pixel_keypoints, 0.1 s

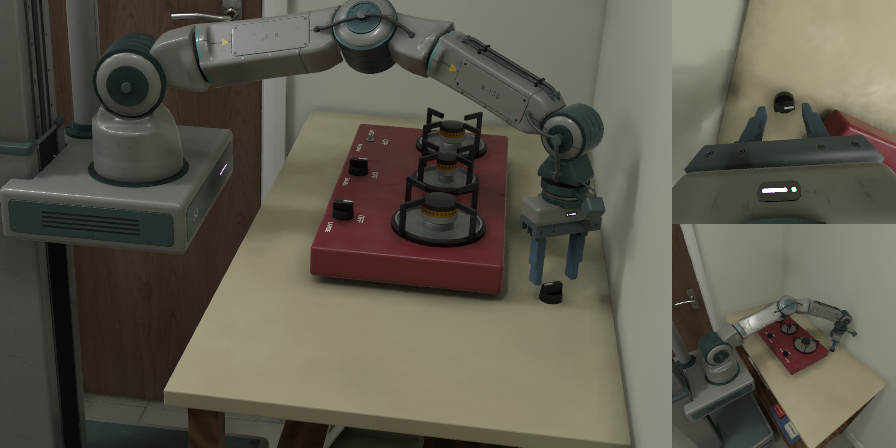R 326 73 1668, -3 91 42, -93 12 -34, 51. Base. Camera 1627, 3 -90 -42

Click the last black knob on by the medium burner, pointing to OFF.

R724480505 B500500500
